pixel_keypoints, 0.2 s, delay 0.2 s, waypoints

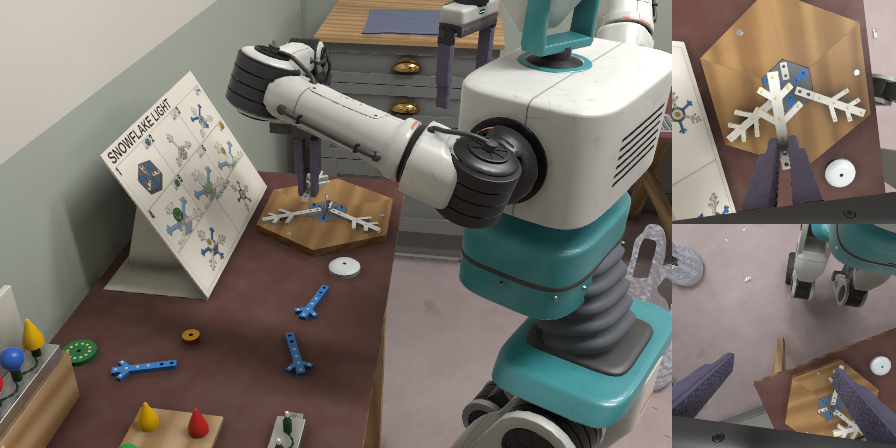R 239 -252 1326, 0 86 51, -63 39 -67, 128. L -53 -68 1345, 1 86 50, 97 11 -19, 13. Base. Camera 1529, 0 -86 -51

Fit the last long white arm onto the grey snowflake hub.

R630206500644285500604317500 L492332558498416557488415555 B500500500
